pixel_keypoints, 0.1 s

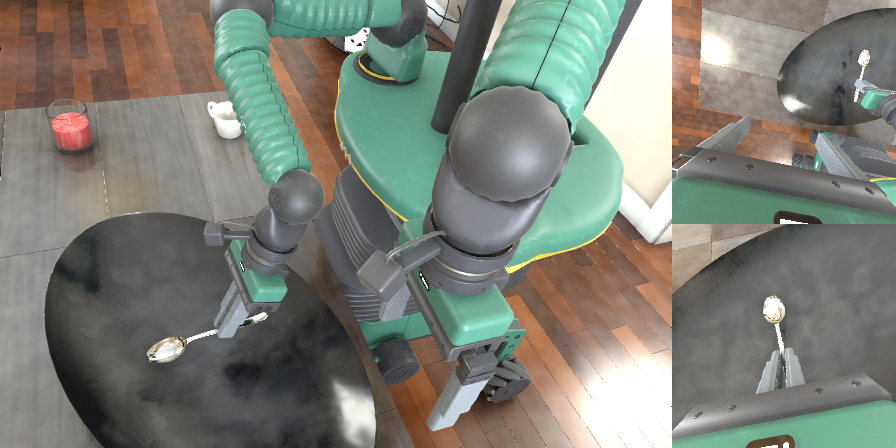R -170 156 834, -46 73 51, -41 -68 61, 9. L 78 131 526, -12 70 71, -31 -70 64, 110. Camera 797, 12 -70 -71

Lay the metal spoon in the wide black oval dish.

R417577500388666499384650493 L611586500553620500607793500
